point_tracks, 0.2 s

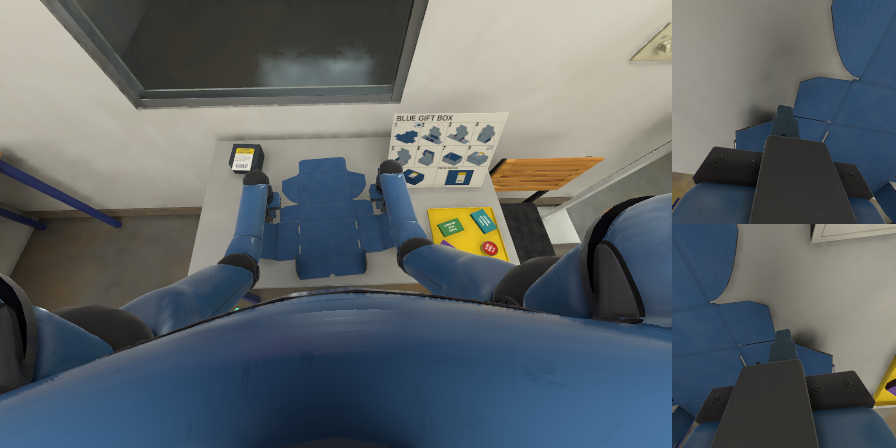R 172 -78 991, 0 41 91, 100 -9 4, 0. L -249 -40 974, 0 41 91, 99 -9 4, 0. Base. Head -6 66. Camera 918, 0 -41 -91
0: (383.2, 187.7, 0.881)
1: (375.3, 203.9, 0.990)
2: (380.2, 203.5, 0.991)
10: (264.1, 197.6, 0.865)
11: (274.6, 212.6, 0.975)
12: (269.5, 213.1, 0.974)
base: (0.000, 0.000, 0.000)
head: (-0.106, 1.151)

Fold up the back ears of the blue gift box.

0: (381.2, 191.4, 0.902)
1: (373.7, 207.0, 1.011)
2: (378.5, 206.6, 1.012)
10: (266.6, 200.9, 0.886)
11: (276.7, 215.2, 0.995)
12: (271.7, 215.7, 0.995)
head: (-0.104, 1.150)
